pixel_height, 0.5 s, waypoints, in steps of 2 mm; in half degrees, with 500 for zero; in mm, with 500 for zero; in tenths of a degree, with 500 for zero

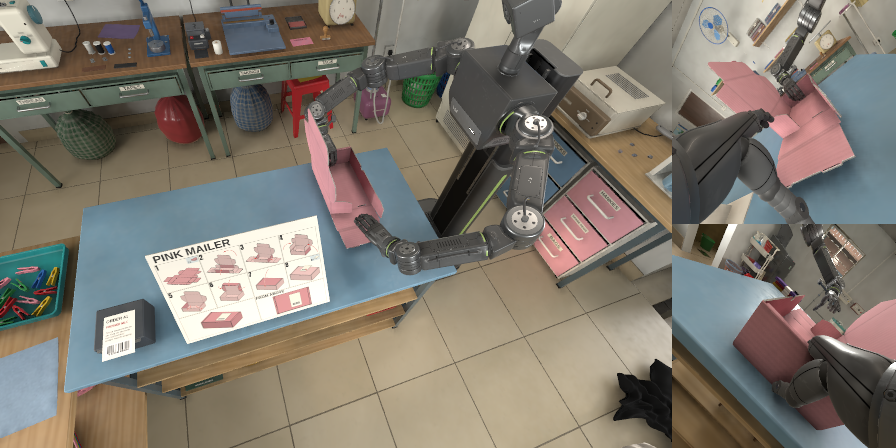R 35 943 898, 11 98 -18, 44 -21 -87, 3, tips 14 34 103, 17 50 105, 3 48 105, -10 48 101, -24 47 91. L 167 882 520, -21 92 33, 49 39 -78, 81, tips 13 31 89, 17 -111 89, 3 -111 91, -11 -111 88, -26 -105 69. Base. Camera 1777, 5 84 54, 100 -6 0

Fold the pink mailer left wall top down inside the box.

R331161417500500499497t504531480i499478489m501491496r500499500l500499500 L371235448500500500500t500498502i500504504m500507503r500504502 B500500500
